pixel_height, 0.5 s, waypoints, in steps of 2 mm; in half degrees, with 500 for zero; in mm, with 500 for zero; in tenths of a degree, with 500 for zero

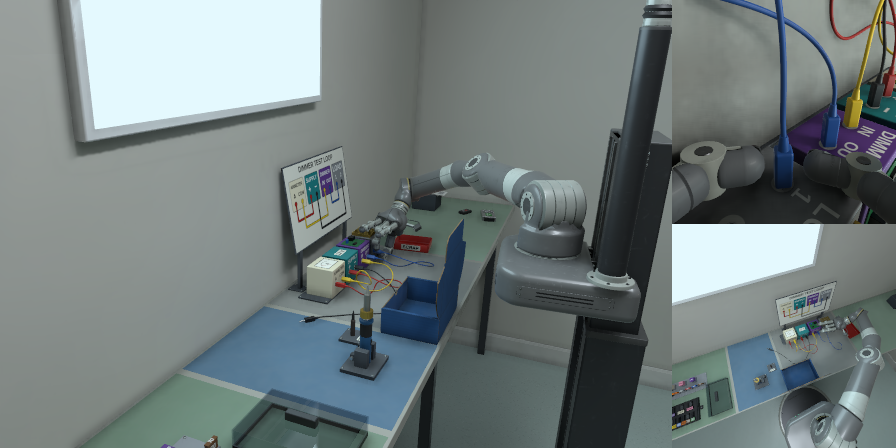R 154 664 1779, -43 65 -62, -30 -75 -59, 25, tips 0 -25 158, 30 120 161, 0 23 160, -30 122 159. Base. Camera 1506, 1 30 95, 100 -2 0

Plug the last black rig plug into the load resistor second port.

R379247429501500499503t500498500i500505495m500501500r500503497 B500500500
